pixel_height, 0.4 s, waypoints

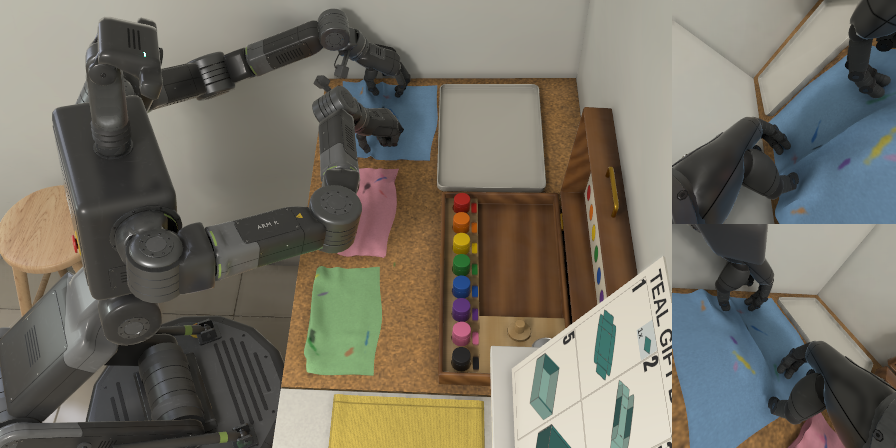R -22 1418 1409, -2 100 9, 89 -2 45, 37, tips 16 20 124, 24 72 126, 7 72 125, -10 40 66, -22 39 60. L 4 1417 1584, 4 99 13, -100 3 6, 36, tips 15 -22 125, 24 -73 126, 6 -72 125, -10 -40 66, -21 -39 60. Base. Camera 1433, -6 77 64, 100 8 0

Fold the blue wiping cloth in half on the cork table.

R379145011500500500485t498505500i500500500m500500501r500501500l500500500 L386090015500500500501t500501500i500500499m500500500r500500500l500500499
